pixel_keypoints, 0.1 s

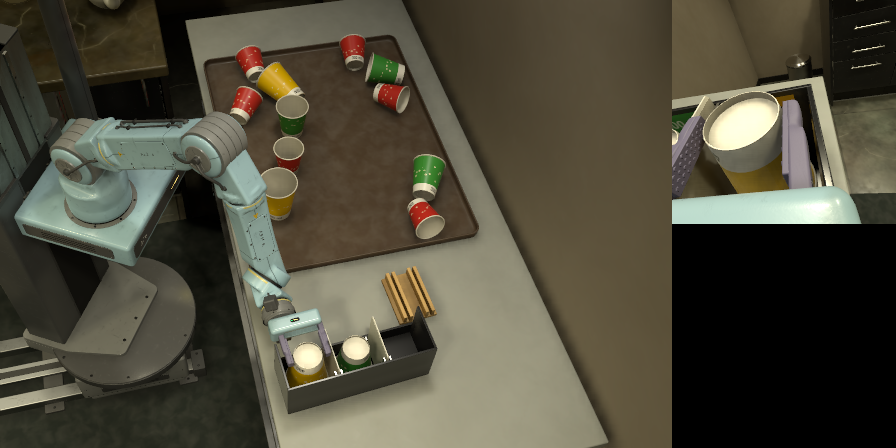R -85 264 1497, 31 79 -53, -95 22 -22, 64. Base. Camera 2335, 5 -58 -82

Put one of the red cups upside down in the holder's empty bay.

R440620498476690498434707498 B500500500
